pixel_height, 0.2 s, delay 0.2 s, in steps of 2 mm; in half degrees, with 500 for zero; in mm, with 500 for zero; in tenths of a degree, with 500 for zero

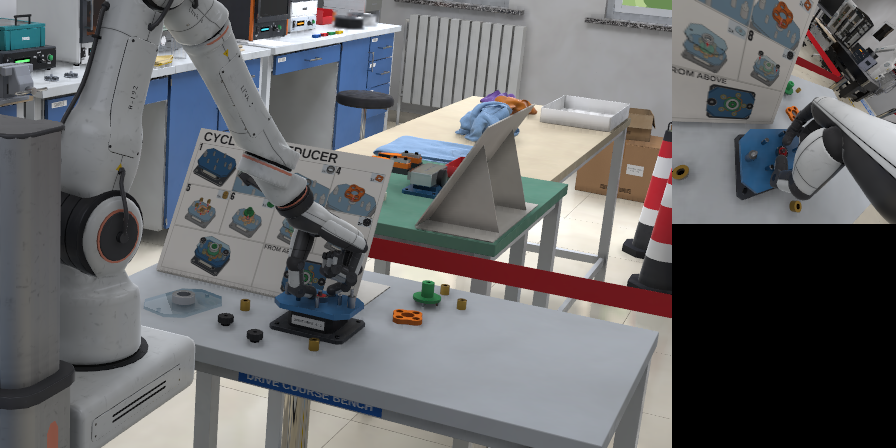R 27 661 1850, 0 100 -1, 87 0 49, 12, tips 24 42 155, 25 86 157, 9 64 89, -14 60 80, -31 60 72. Base. Camera 1565, 2 27 96, 100 -7 0

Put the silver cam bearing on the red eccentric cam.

R322296453500500500505t500499500i498507500m500499512r500498508l501498506 B500500500
